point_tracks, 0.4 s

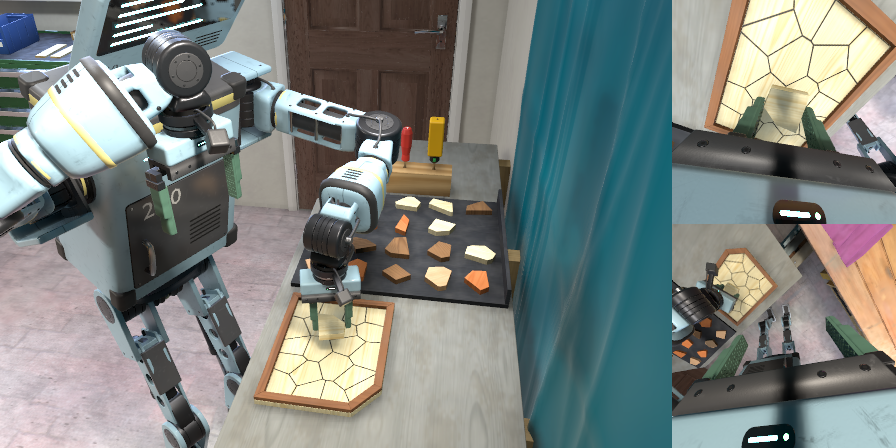R -190 -25 826, 3 83 55, -63 44 -64, 110. L -9 194 1141, 3 83 56, -100 7 -5, 53. Base. Camera 877, -3 -83 -55
0: (187.9, 128.1, 0.759)
1: (235.7, 187.1, 0.867)
2: (165.0, 225.7, 0.784)
10: (328.7, 273.5, 1.074)
11: (312.2, 322.2, 1.139)
12: (349.0, 319.4, 1.143)
base: (0.000, 0.000, 0.000)

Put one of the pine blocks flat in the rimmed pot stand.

0: (187.6, 128.0, 0.759)
1: (235.6, 186.9, 0.867)
2: (164.8, 225.7, 0.784)
10: (283.0, 303.1, 1.008)
11: (270.3, 350.4, 1.078)
12: (305.7, 353.4, 1.070)
